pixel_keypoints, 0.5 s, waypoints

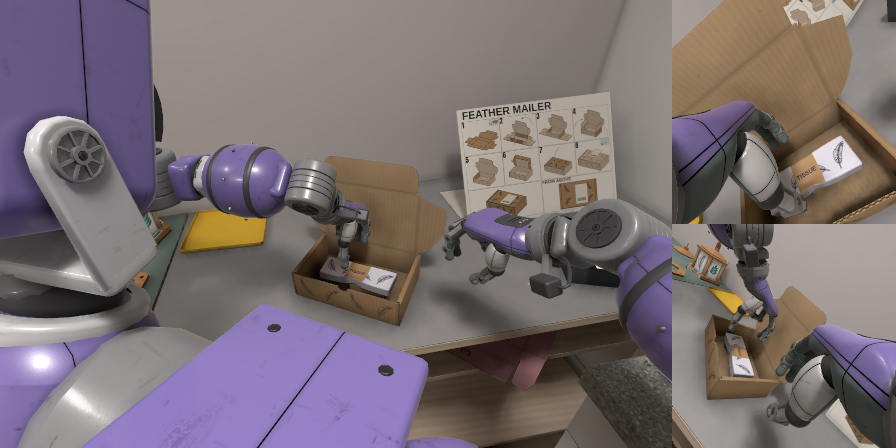R 205 64 554, -10 61 79, -49 -72 50, 35, tips 15 22 124, 24 72 125, 7 72 125, -10 40 66. L 35 50 702, 7 82 57, -42 55 -72, 69, tips 15 -5 124, 24 -89 126, 6 -89 125, -10 -41 66. Base. Camera 558, -7 -82 -57

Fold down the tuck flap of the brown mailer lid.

R657489524632575525613542514t500505500i500496500m500495500r500500500 L511443475507537492522502477t500491500i500508500m500508500r500500500
